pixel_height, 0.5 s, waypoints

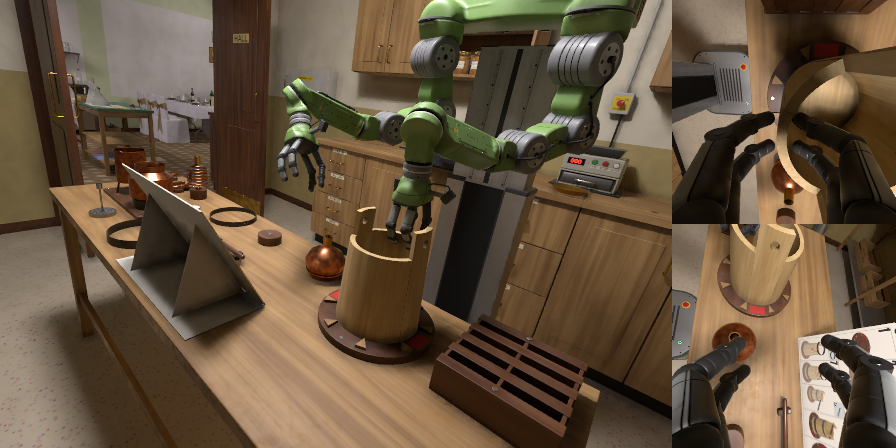R -62 211 870, 17 78 -60, -64 -38 -67, 83, tips 18 -50 147, 18 50 147, -18 50 147, -18 -50 147. L 196 289 726, 6 100 5, -68 7 -73, 21, tips 18 18 146, 18 -18 147, -18 -18 147, -18 18 146. Base. Camera 484, 4 35 94, 99 -11 0

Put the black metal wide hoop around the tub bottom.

R303179273500499501500t500499501i500500500m500500500r500500500 L408234204500500500501t500500500i500500500m500500500r500500500 B500500500
